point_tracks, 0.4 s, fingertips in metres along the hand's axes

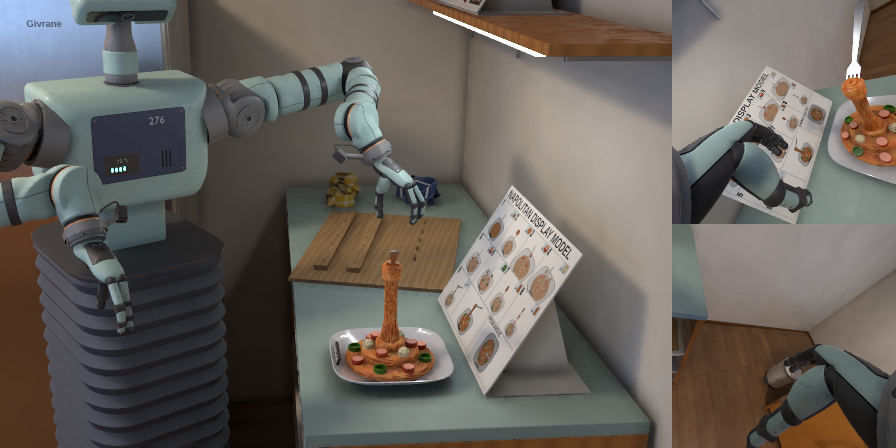R -339 138 1270, 0 95 32, 59 26 -76, 81, tips 13 -10 103, 18 89 104, 3 90 105. L 120 -16 1639, -1 95 31, -89 -15 42, 57, tips 12 -4 104, 18 -74 105, 4 -74 105. Base. Camera 752, 0 -95 -32
0: (105.9, 239.3, 1.232)
1: (100.1, 302.4, 1.309)
2: (125.7, 325.1, 1.232)
3 thumb: (0.013, -0.010, 0.103)
4 index: (0.018, 0.089, 0.104)
5 middle: (0.003, 0.090, 0.105)
10: (397.9, 155.4, 1.602)
11: (378.1, 212.3, 1.655)
12: (414.3, 217.8, 1.622)
13 thumb: (0.012, -0.004, 0.104)
14 index: (0.018, -0.074, 0.105)
15 middle: (0.004, -0.074, 0.105)
base: (0.000, 0.000, 0.000)

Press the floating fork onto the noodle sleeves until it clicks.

0: (106.6, 238.6, 1.233)
1: (100.7, 301.7, 1.310)
2: (126.3, 324.3, 1.233)
10: (399.8, 149.9, 1.638)
11: (380.5, 205.0, 1.696)
12: (415.9, 211.2, 1.658)
14 index: (0.018, -0.075, 0.105)
15 middle: (0.004, -0.075, 0.105)
